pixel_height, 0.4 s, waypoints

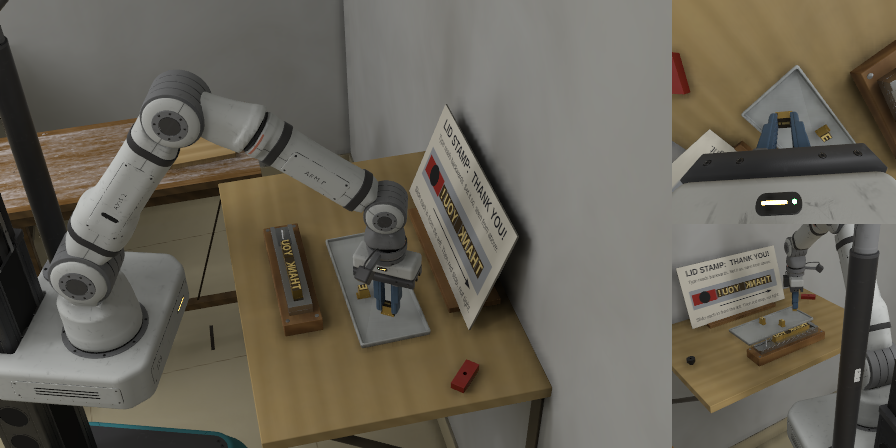R 35 1185 1181, 0 100 0, -92 1 38, 17. Camera 1242, -3 64 77, 100 5 0

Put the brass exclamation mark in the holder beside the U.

R355266098500583500483
